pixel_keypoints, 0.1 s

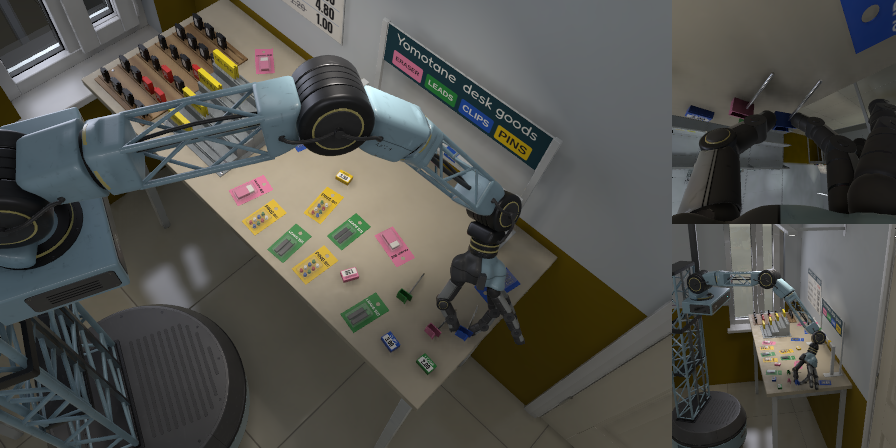R 283 220 1281, -12 92 38, 99 16 -6, 19, tips 0 -23 175, 30 113 166, 0 20 178, -30 113 167. Base. Camera 2087, 4 -50 -86

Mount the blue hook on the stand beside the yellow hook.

R638564482620632492632635491t500503499i500492505m500491497r500493504 B500500500
